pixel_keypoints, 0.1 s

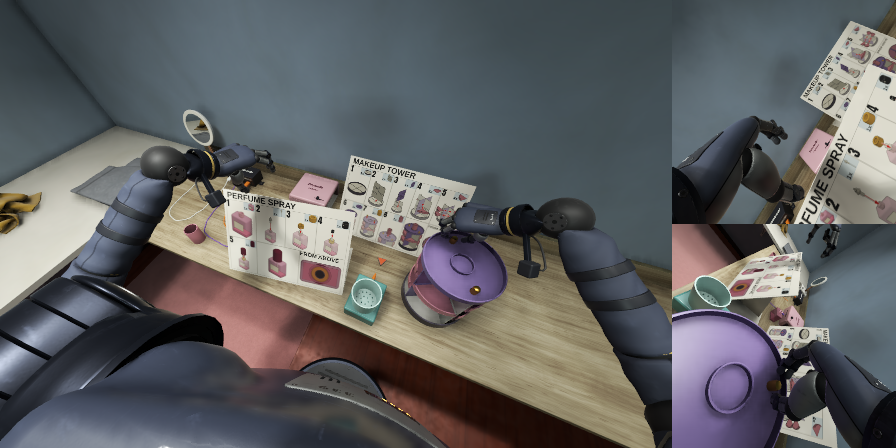R 316 32 591, 11 35 93, -89 -38 25, 29, tips 15 25 124, 23 68 125, 6 69 126, -10 41 61, -21 40 56. L -211 -125 607, 8 23 97, -69 71 -11, 74, tips 15 -2 125, 24 -91 126, 6 -91 126, -10 -41 66, -21 -39 60. Base. Head 20 53. Camera 755, 0 -60 -80

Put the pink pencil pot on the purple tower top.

R645480456631513465614504463t500500500i500501500m501500500r500500502l500500503 L382394518391447512418409520t500500500i500500500m500500500r500500500l500500500 B500500500
